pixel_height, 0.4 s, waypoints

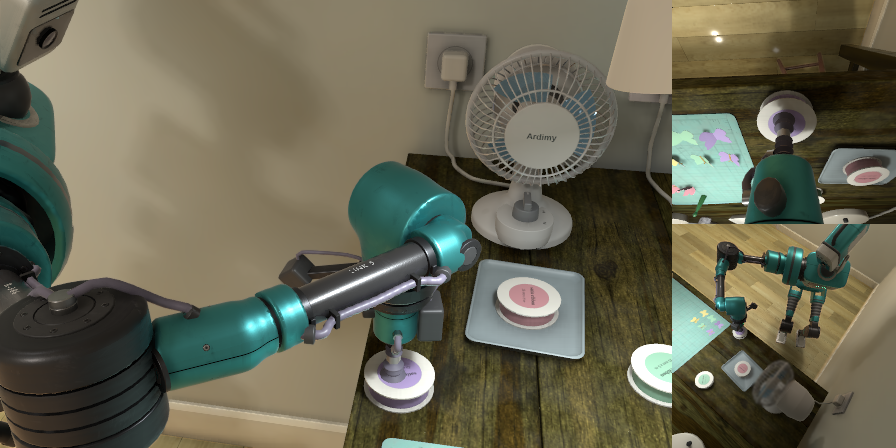R 51 502 514, 0 100 0, -1 0 100, 0. Camera 521, 0 54 84, 100 1 0

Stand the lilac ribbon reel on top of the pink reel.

R401332065500500500500
